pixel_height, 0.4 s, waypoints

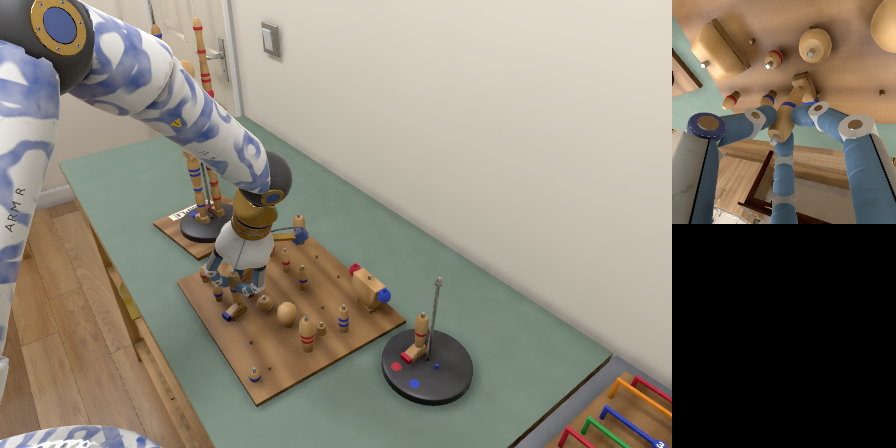R -178 540 626, -32 92 24, -18 19 -96, 15, tips 0 -16 145, 13 8 145, -13 7 145. Base. Camera 624, 0 56 83, 100 1 0

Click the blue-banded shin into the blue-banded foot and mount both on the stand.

R234281078500500500485t500521488i473485481m527484480 B500500500
